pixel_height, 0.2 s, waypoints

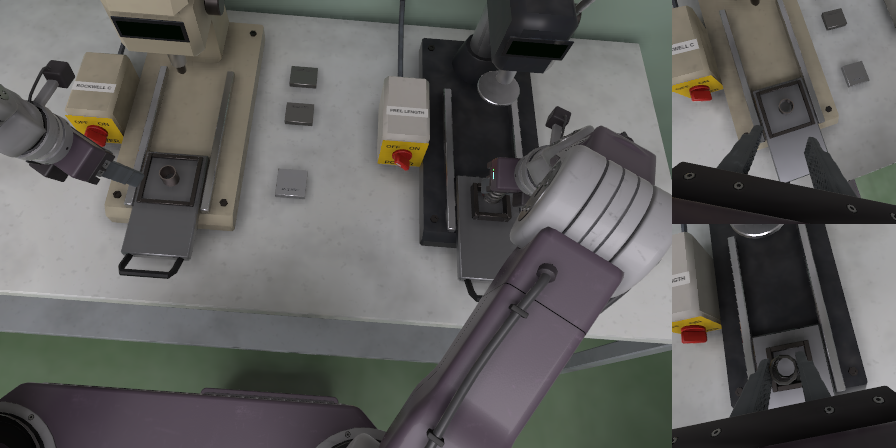R 317 735 390, 1 94 35, 100 1 -4, 32. L -312 664 373, 18 94 27, 83 0 -56, 56. Camera 865, 4 92 39, 100 -4 0

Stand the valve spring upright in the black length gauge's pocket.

R501186127500500499468 L117166201
